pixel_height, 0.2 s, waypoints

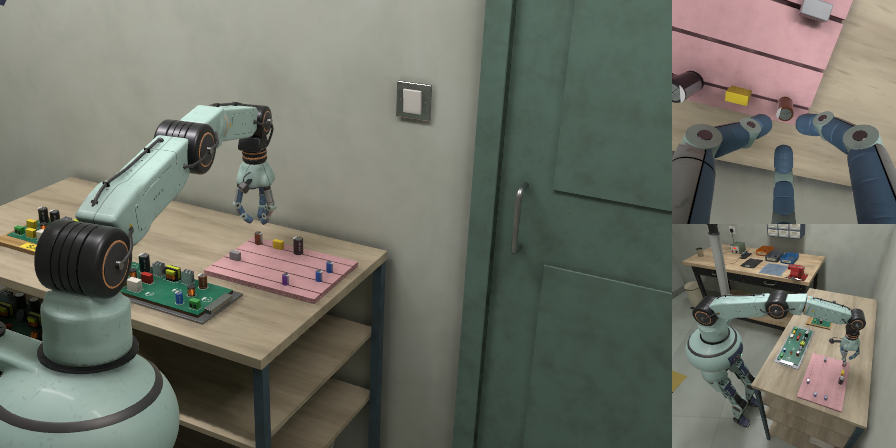R -189 829 1941, 2 100 3, -73 -1 68, 25, tips 0 -21 147, 18 10 146, -18 10 146. Base. Camera 918, 0 40 92, 100 -1 0

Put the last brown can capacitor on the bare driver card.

R257219079500500500501t500500500i500500500m500500500
